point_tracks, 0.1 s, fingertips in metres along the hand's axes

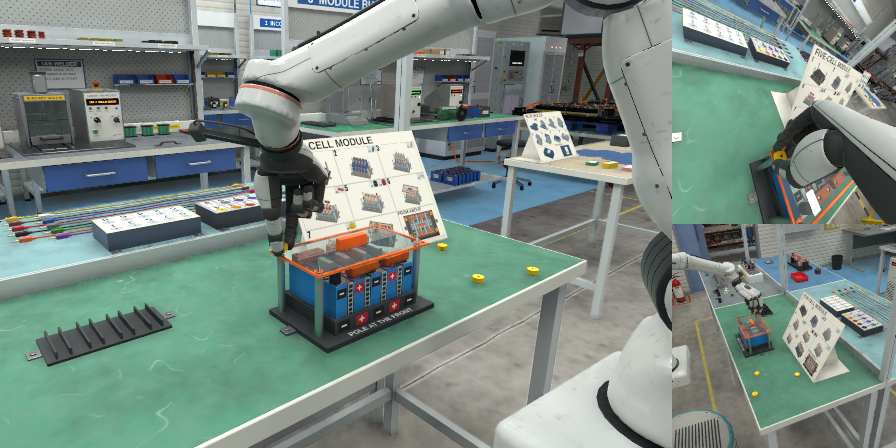R -99 30 877, -2 95 30, 10 -30 95, 12, tips 21 49 176, 34 81 178, 8 82 177, -15 61 79, -31 59 72. Base. Camera 438, 1 -95 -30
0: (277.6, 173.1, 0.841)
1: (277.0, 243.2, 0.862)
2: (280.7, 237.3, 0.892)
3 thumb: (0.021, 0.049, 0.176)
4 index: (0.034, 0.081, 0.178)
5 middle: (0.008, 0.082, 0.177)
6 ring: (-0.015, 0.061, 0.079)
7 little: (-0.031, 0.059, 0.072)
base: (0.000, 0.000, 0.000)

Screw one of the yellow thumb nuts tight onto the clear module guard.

0: (277.9, 172.6, 0.841)
1: (277.0, 241.4, 0.868)
2: (282.7, 238.0, 0.886)
3 thumb: (0.027, 0.088, 0.159)
4 index: (0.029, 0.060, 0.169)
5 middle: (0.007, 0.063, 0.168)
6 ring: (-0.014, 0.061, 0.079)
7 little: (-0.031, 0.059, 0.073)
